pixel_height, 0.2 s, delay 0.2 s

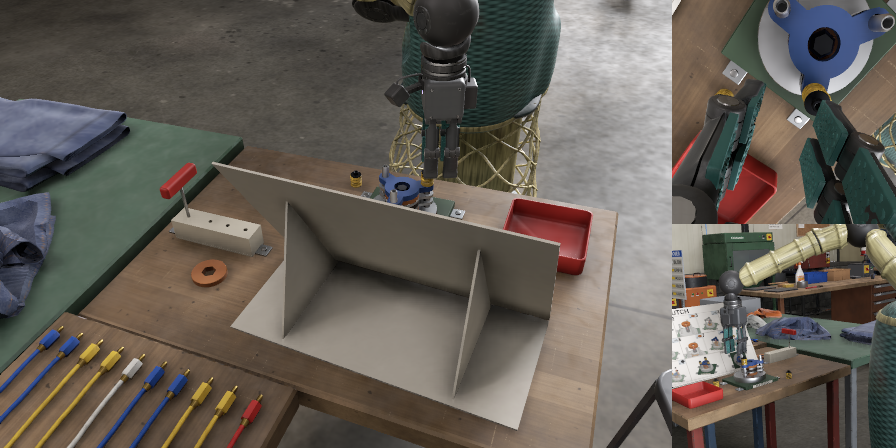R 129 519 805, 0 100 0, 4 0 100, 38. Camera 658, -4 62 78, 100 7 0

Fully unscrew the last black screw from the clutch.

R429154133500582500500
